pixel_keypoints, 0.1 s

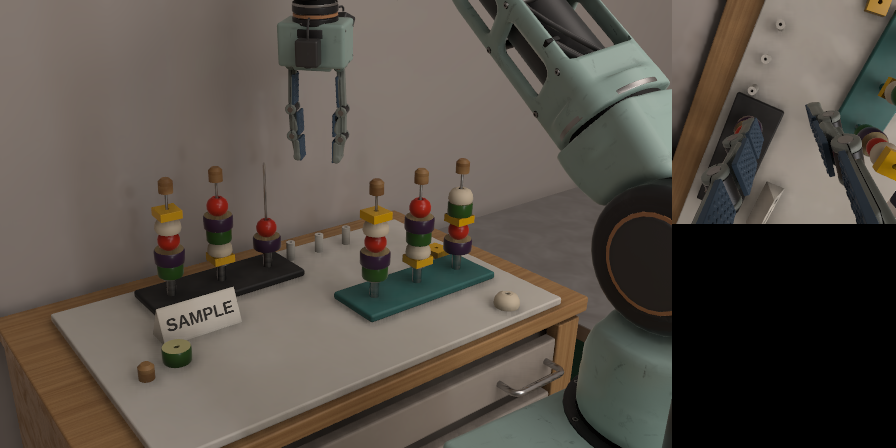R -26 -116 1105, 1 90 43, 97 10 -22, 45. Base. Camera 517, 0 -93 -37

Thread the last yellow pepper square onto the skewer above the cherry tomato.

R489268506472382509511390501 B500500500
